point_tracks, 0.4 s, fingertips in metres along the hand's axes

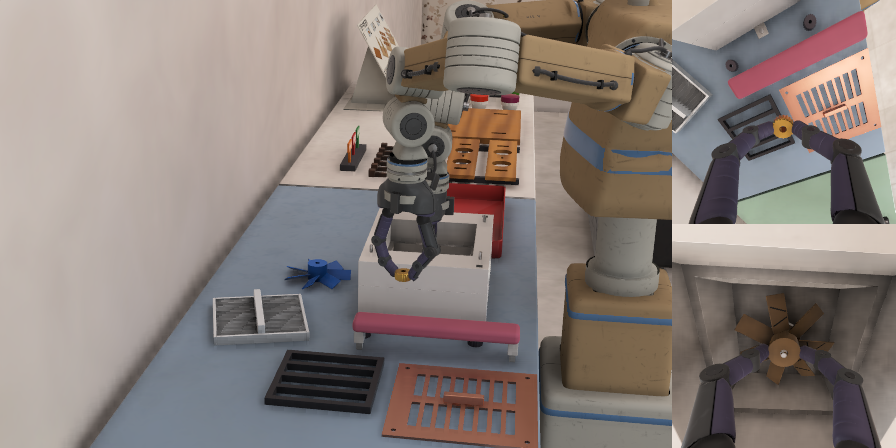R 170 76 1918, 0 94 35, 16 -34 93, 32, tips 0 -24 145, 0 24 146. L 105 70 1609, 0 94 34, 84 19 -50, 17, tips 0 16 144, 0 -17 146. Base. Camera 1576, 0 -94 -35
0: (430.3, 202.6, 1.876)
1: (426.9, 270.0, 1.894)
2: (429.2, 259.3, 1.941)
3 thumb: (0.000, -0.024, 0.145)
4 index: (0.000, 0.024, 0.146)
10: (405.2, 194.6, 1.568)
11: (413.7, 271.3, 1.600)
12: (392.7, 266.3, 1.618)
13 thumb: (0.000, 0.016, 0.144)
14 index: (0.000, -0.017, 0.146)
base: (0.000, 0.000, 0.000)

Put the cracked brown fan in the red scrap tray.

0: (431.1, 182.1, 1.863)
1: (428.0, 248.7, 1.888)
2: (429.6, 241.3, 1.922)
3 thumb: (0.000, -0.003, 0.137)
4 index: (0.000, -0.007, 0.133)
10: (405.1, 194.6, 1.567)
11: (409.3, 270.3, 1.603)
12: (396.8, 267.3, 1.614)
13 thumb: (0.000, -0.016, 0.125)
14 index: (0.000, 0.031, 0.110)
